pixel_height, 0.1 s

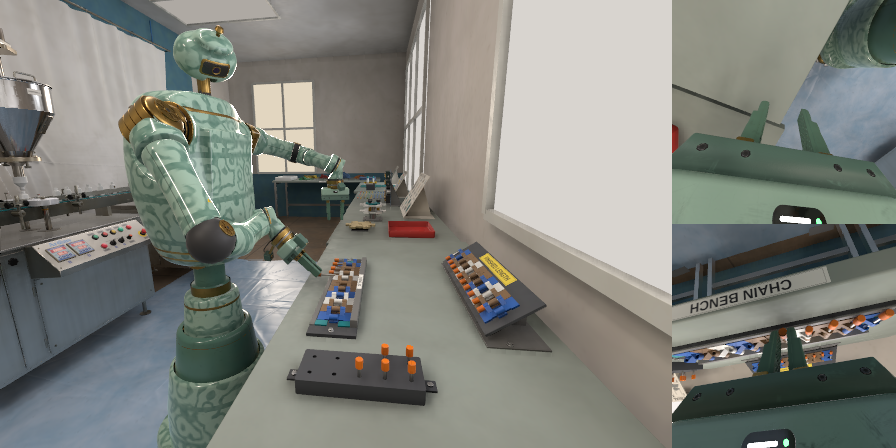R -63 328 866, 70 70 -11, 15 0 99, 11. L -7 246 1267, 0 100 0, -100 0 -7, 42. Base. Camera 365, 0 21 98, 100 2 0

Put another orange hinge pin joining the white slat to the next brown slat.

R316272031500499500490 L334216119 B500500500
